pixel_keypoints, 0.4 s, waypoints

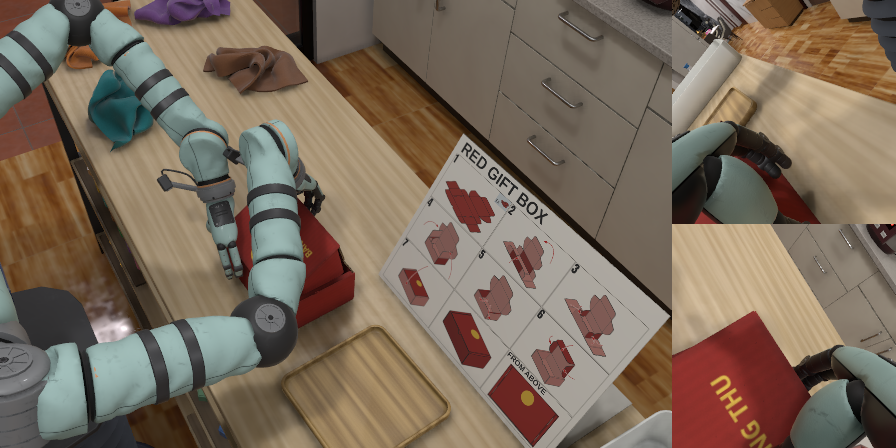R -73 -11 1276, -17 79 60, 68 -35 65, 61, tips 12 3 104, 17 78 105, 3 76 105. L -190 62 1298, 0 68 74, -39 -68 62, 53, tips 13 -7 105, 18 -72 105, 4 -72 105. Base. Camera 1897, 0 -68 -74

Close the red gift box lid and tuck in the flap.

R475408515446507515483480517t501494500i501501500m500503500 L382481500383528501397576498t499500500i500499500m500500500 B500500500
